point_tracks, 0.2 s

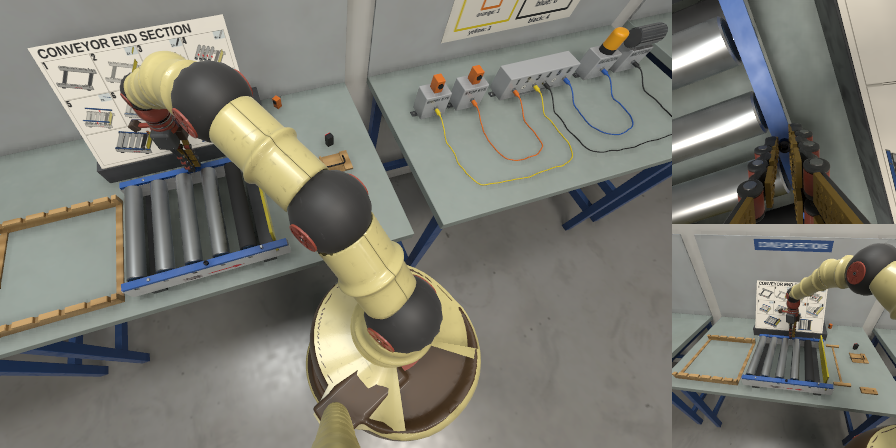R -449 -184 980, 0 44 90, 0 -90 44, 10. Base. Camera 905, 1 -44 -90
0: (171.8, 137.0, 0.872)
1: (188.9, 167.6, 0.973)
2: (190.8, 159.7, 0.986)
base: (0.000, 0.000, 0.000)

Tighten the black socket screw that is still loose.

0: (171.8, 136.8, 0.872)
1: (185.2, 169.0, 0.970)
2: (193.6, 158.1, 0.989)
